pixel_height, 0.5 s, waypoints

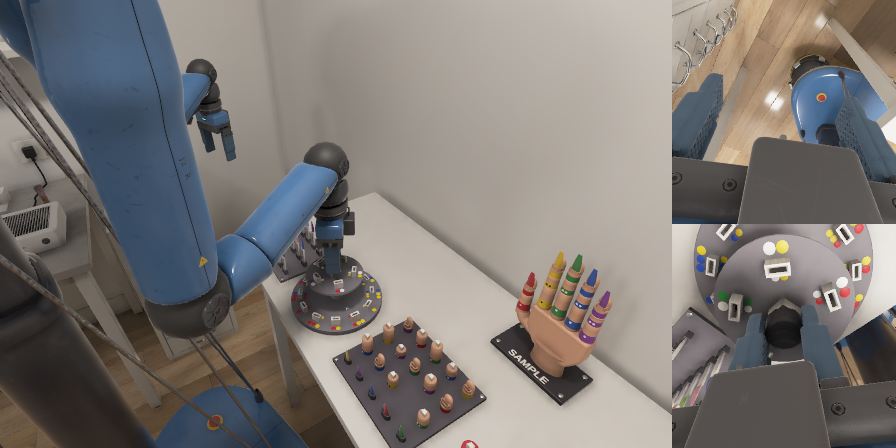R -32 526 605, 0 100 0, -5 0 -100, 29. L -370 477 1068, 0 100 0, 76 0 -65, 94. Base. Camera 634, -3 58 81, 100 5 0

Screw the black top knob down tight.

R333261108500634500471 L219151157500500500501 B500500500
